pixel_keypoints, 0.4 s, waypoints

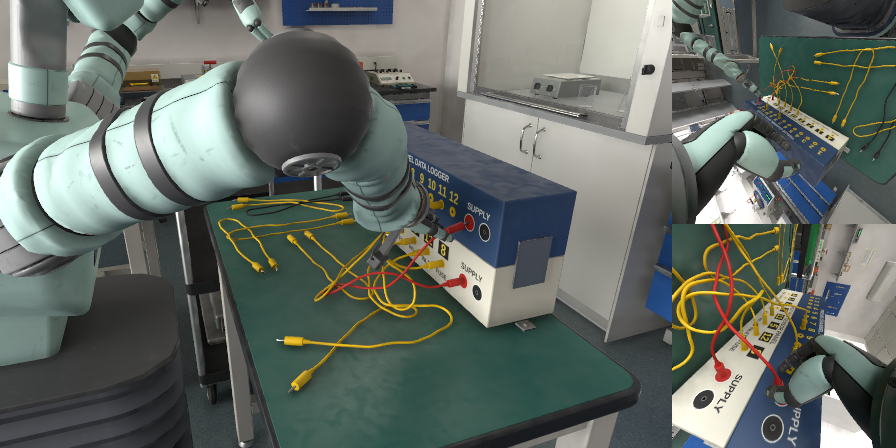R 164 12 762, 77 46 44, -23 -45 86, 12, tips 13 22 104, 13 56 105, 5 36 62. L -136 -380 1034, 51 46 72, -32 -68 66, 8, tips 12 -25 104, 13 -54 105, 6 -37 63. Base. Camera 458, -1 -92 -39

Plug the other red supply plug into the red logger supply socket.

R548454499607515504601505495t500506500i500494500m500500500 L397163500433224502436235498t500501500i500500500m500500498 B500500500
